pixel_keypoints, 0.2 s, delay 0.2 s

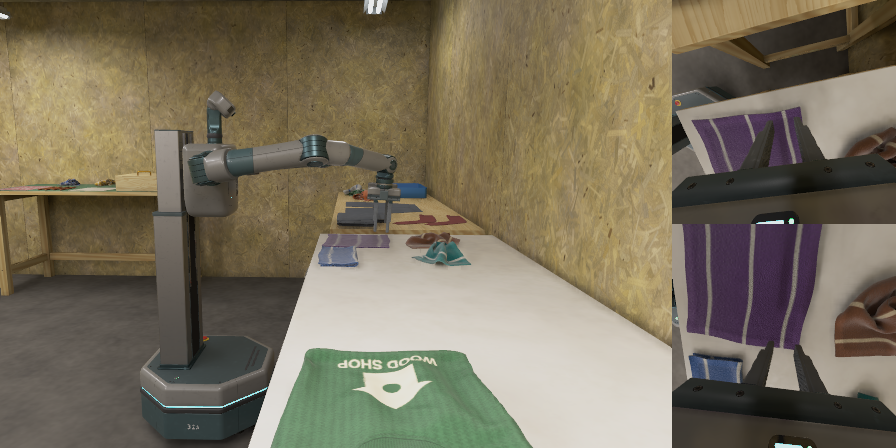R 182 20 1953, -6 98 17, 99 7 -7, 37. L 198 -18 2183, -6 99 16, 99 8 -7, 37. Base. Camera 1206, 0 -99 -16

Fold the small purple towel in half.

R551475501542517501556519501 L550465500555504500542503500 B500500500
